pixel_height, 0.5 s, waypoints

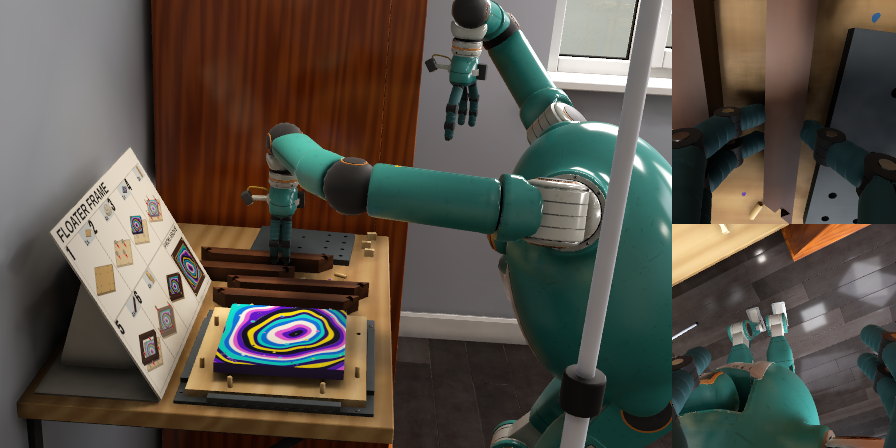R 276 453 1750, 0 100 0, 41 0 91, 113, tips 0 -65 145, 12 64 147, -12 65 146. L -74 702 1622, 0 100 0, 4 0 100, 23, tips 0 20 145, 12 -20 147, -12 -20 146. Base. Camera 736, 2 36 93, 100 -5 0

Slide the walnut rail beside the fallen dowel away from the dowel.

R457125283500500500499t500500500i500499500m500500500 L280252034500500500510t500506500i500496500m500496500 B500500500
